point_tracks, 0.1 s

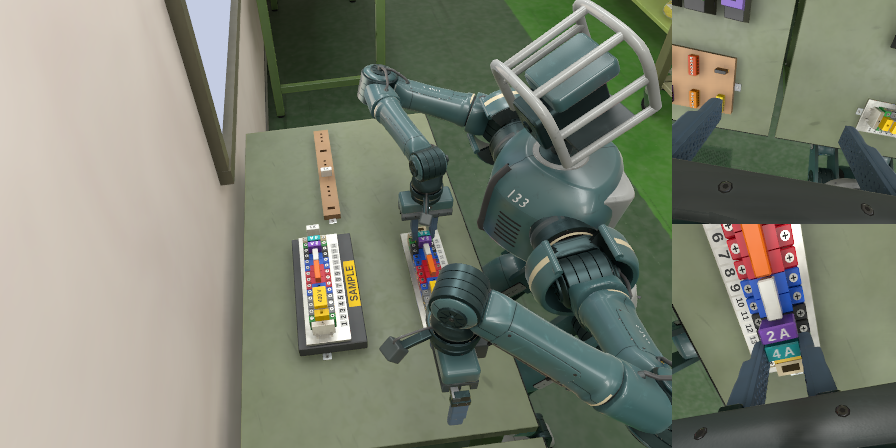R 200 21 1261, 7 68 73, -99 12 -2, 28. L 160 225 802, 7 67 74, -8 -73 68, 110. Base. Camera 1028, -7 -68 -73
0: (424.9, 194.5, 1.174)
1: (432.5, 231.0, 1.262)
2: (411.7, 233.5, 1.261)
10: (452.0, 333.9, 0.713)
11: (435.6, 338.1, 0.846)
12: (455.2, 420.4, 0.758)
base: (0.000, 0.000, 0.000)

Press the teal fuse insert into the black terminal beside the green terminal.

0: (424.9, 194.2, 1.173)
1: (436.0, 230.3, 1.261)
2: (408.3, 233.6, 1.260)
10: (452.0, 333.9, 0.713)
11: (435.5, 338.2, 0.846)
12: (455.1, 420.5, 0.758)
